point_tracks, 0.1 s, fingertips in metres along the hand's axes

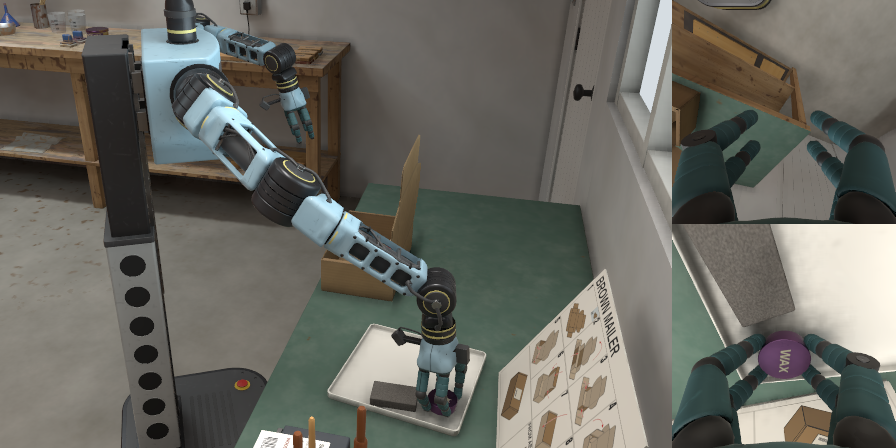R 193 317 1208, 11 92 39, 51 -39 77, 37, tips 19 -26 131, 19 27 131, -19 26 131, -19 -25 131. L -96 -261 1895, 25 84 49, -25 -43 87, 52, tips 19 34 131, 19 -34 131, -19 -34 131, -19 34 131. Base. Camera 1619, 1 -89 -46
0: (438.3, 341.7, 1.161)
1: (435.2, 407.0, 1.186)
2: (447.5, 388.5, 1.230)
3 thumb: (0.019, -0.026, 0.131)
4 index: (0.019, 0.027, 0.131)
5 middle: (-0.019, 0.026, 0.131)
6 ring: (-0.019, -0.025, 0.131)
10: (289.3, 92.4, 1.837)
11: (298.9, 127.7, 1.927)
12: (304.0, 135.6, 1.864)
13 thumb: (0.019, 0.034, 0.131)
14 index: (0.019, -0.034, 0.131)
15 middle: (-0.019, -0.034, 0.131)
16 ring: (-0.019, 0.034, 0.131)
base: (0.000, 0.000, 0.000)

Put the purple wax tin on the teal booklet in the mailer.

0: (429.7, 315.4, 1.168)
1: (428.7, 378.4, 1.198)
2: (437.5, 365.5, 1.231)
3 thumb: (0.019, -0.018, 0.128)
4 index: (0.019, 0.016, 0.128)
5 middle: (-0.019, 0.014, 0.129)
6 ring: (-0.019, -0.014, 0.128)
10: (289.3, 92.3, 1.837)
11: (298.8, 127.7, 1.927)
12: (304.0, 135.6, 1.864)
13 thumb: (0.019, 0.035, 0.131)
14 index: (0.019, -0.035, 0.131)
15 middle: (-0.019, -0.035, 0.131)
